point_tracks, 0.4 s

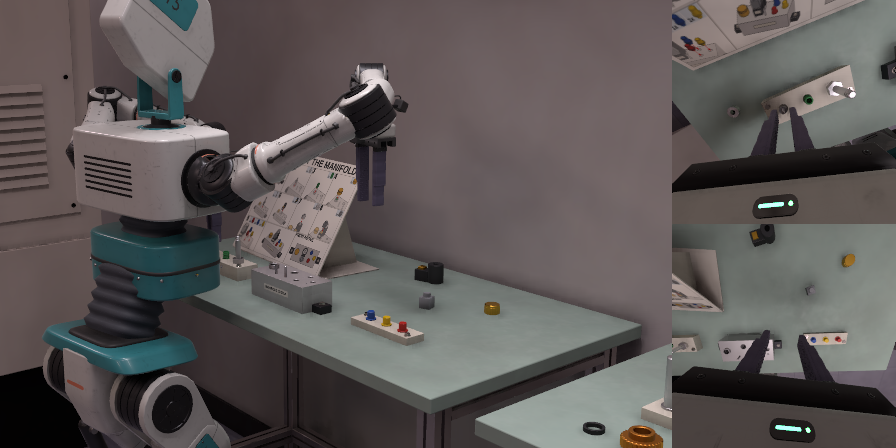R 75 -57 2064, 0 98 22, 48 19 -85, 52. L -309 31 2416, 0 98 22, 40 20 -89, 22. Base. Camera 1462, 0 -98 -22
0: (369.8, 141.9, 2.037)
1: (361.0, 194.0, 2.094)
2: (378.1, 199.6, 2.033)
10: (212.0, 188.7, 2.389)
11: (215.9, 236.8, 2.397)
12: (211.1, 233.3, 2.434)
base: (0.000, 0.000, 0.000)

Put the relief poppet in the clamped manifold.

0: (369.9, 141.9, 2.037)
1: (361.0, 194.0, 2.095)
2: (378.1, 199.6, 2.033)
10: (211.9, 194.8, 2.393)
11: (215.7, 242.9, 2.401)
12: (211.0, 239.3, 2.438)
